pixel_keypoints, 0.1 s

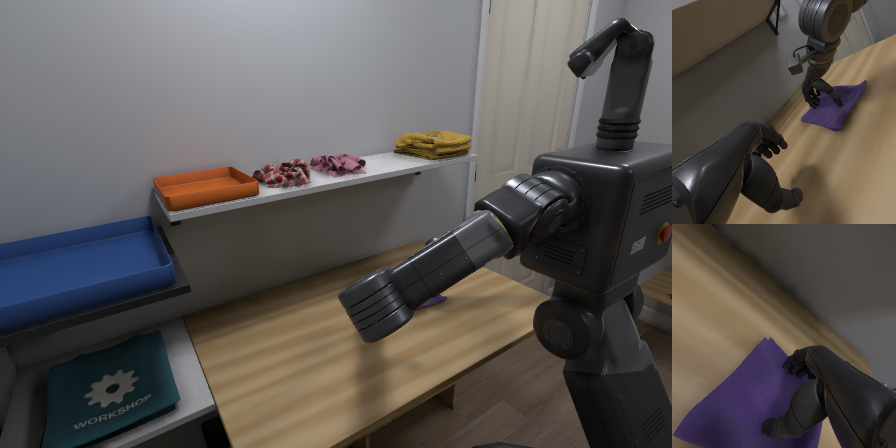R 261 240 1310, 4 93 36, -49 -29 82, 78, tips 15 0 124, 20 94 125, 4 93 125, -13 94 122, -27 93 108. L 111 248 1107, 6 76 65, -5 65 -75, 60, tips 15 -9 124, 21 -84 125, 4 -85 125, -12 -84 122, -28 -87 109. Base. Camera 1493, -5 -94 -35

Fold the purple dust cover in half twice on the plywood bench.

R575555503585610501563592503t500501500i501500500m501501501r500500500l500502499 L536584500t500500500i500500500m500500500r500500500l500500500 B500500500
